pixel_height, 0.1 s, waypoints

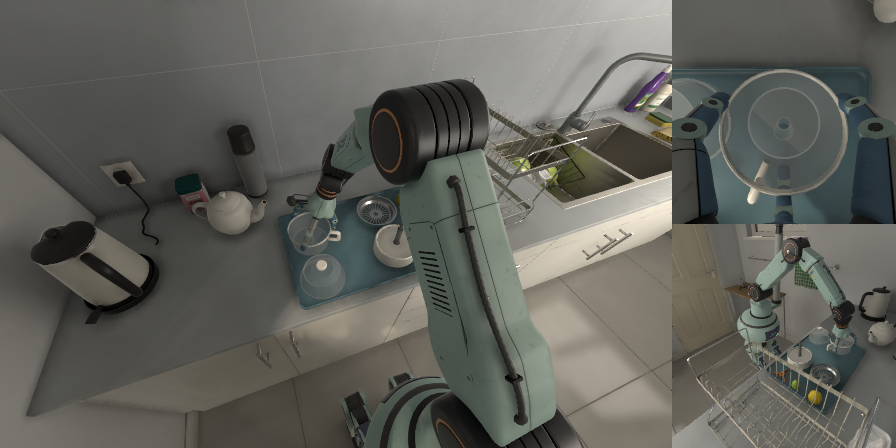R -81 614 478, -35 93 -13, 16 20 97, 127, tips 0 -72 148, 61 35 148, -62 35 148. Base. Camera 675, 0 77 63, 100 0 0

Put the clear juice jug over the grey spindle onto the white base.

R309227071500500501486t500529502i463478500m538479500 B500500500
